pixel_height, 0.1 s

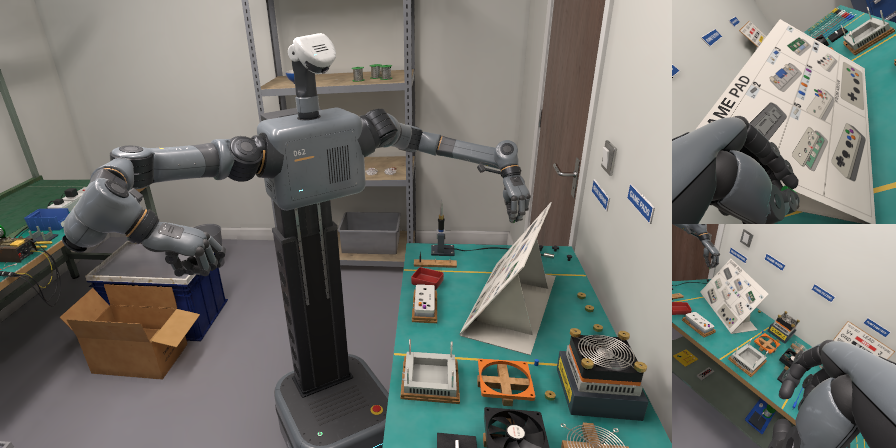R -302 478 812, 9 98 17, 100 -9 -2, 10, tips 17 28 108, 26 65 109, 6 44 75, -13 40 66. L 534 724 1454, 1 100 -9, -12 9 99, 1, tips 17 -38 123, 24 -55 125, 6 -55 125, -13 -42 57. Base. Camera 910, -3 44 90, 100 8 0

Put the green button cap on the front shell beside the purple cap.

R201272432500500500499t500500499i500500500m500500500r500500500 L502221177500518500499t501491496i500505498m500504498r500500500 B500500500
